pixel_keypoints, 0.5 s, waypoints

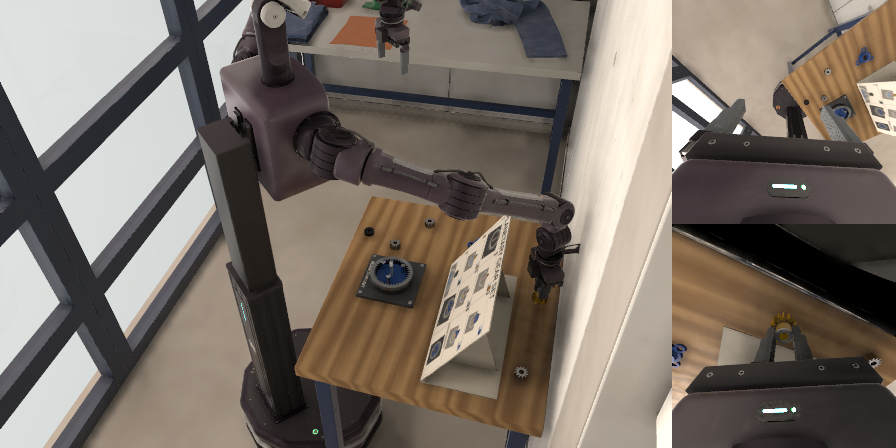R 553 181 1730, 7 73 68, 17 66 -73, 23. L 166 -477 1883, 7 73 68, 49 57 -66, 110. Base. Camera 1428, -7 -73 -68

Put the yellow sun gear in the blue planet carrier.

R708522489696564487706575493 L555200500568270500543244500 B500500500
